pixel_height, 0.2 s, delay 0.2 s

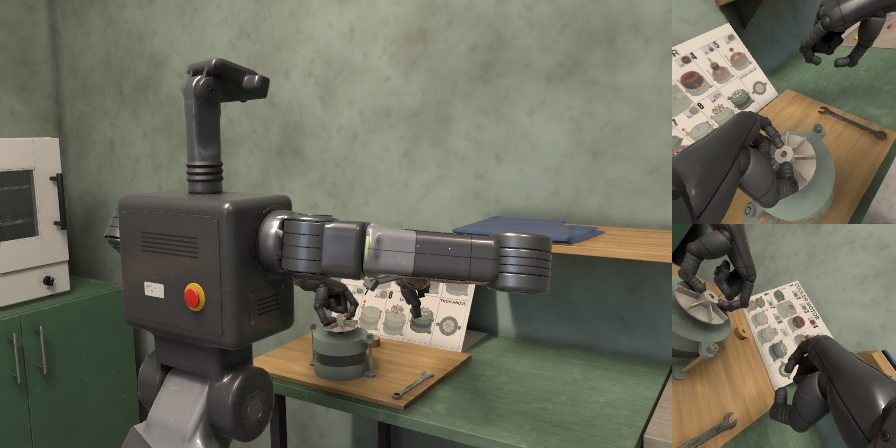R 165 417 1440, 20 90 38, -18 -35 92, 12, tips 17 28 106, 17 66 108, 7 44 74, -10 40 66, -21 39 60. L -1 463 1498, 22 93 -28, -87 6 -49, 10, tips 18 -30 106, 18 -65 108, 6 -45 63, -11 -43 56, -22 -42 51. Base. Camera 595, 0 15 99, 100 2 0

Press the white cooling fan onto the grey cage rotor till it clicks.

R412309178500500500501t499499500i500501500m500500500r500500500l500500500 L339329116500500500490t500490497i502510495m500501501r500500500l500500500 B500500500
